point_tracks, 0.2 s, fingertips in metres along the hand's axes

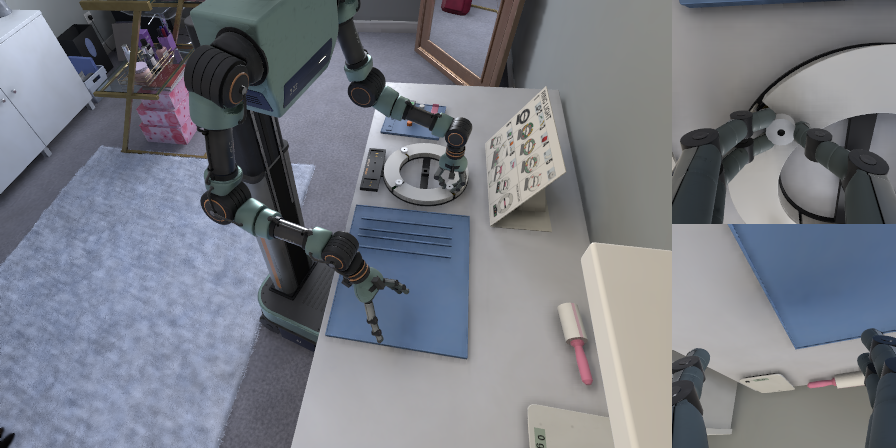R 140 227 1078, 55 70 45, 46 -71 54, 126, tips 0 -75 146, 12 74 147, -12 74 147. L 395 -133 1468, 8 63 77, -95 -18 25, 13, tips 0 15 145, 12 -15 146, -12 -15 146. Base. Camera 1121, -8 -63 -77
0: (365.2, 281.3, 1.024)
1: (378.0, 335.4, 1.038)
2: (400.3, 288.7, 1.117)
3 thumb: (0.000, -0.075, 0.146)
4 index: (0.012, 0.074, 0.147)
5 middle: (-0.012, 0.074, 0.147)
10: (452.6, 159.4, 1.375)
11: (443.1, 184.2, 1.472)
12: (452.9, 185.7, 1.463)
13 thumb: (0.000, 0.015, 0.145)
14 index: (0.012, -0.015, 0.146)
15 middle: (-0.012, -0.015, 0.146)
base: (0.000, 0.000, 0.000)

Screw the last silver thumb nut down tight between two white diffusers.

0: (365.2, 281.4, 1.024)
1: (378.1, 335.5, 1.038)
2: (400.4, 288.8, 1.117)
10: (452.9, 159.2, 1.374)
11: (445.8, 183.6, 1.471)
12: (450.8, 186.0, 1.462)
13 thumb: (0.000, -0.011, 0.131)
14 index: (0.012, 0.005, 0.138)
15 middle: (-0.012, 0.005, 0.138)
